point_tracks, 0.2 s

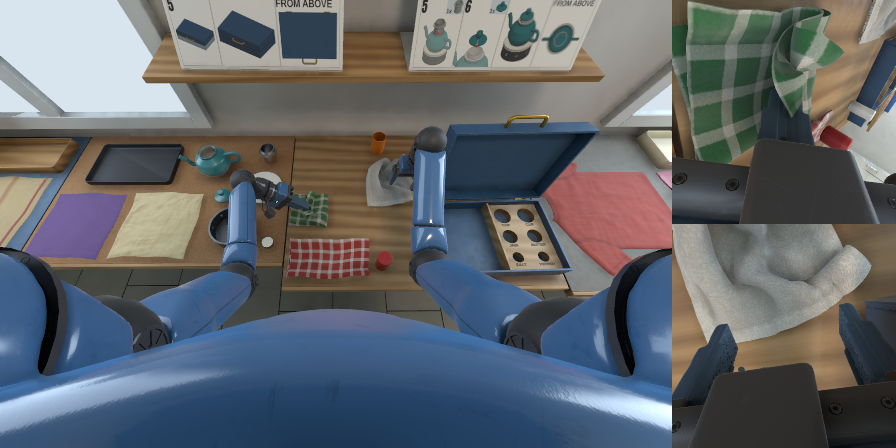R 241 -152 834, 0 26 97, 100 0 0, 90. L -112 -64 867, 77 29 57, 64 -35 -68, 3. Base. Head 0 63. Camera 784, 0 -45 -89
0: (416.4, 161.4, 0.718)
1: (389.0, 178.9, 0.834)
2: (420.9, 178.9, 0.834)
10: (273.0, 193.0, 0.798)
11: (305.4, 203.9, 0.859)
12: (302.0, 206.4, 0.875)
base: (0.000, 0.000, 0.000)
head: (0.002, 1.099)

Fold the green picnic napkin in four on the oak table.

0: (416.4, 161.3, 0.718)
1: (389.1, 178.9, 0.834)
2: (420.9, 178.9, 0.834)
10: (271.3, 192.4, 0.797)
11: (306.7, 201.4, 0.845)
12: (297.9, 207.8, 0.884)
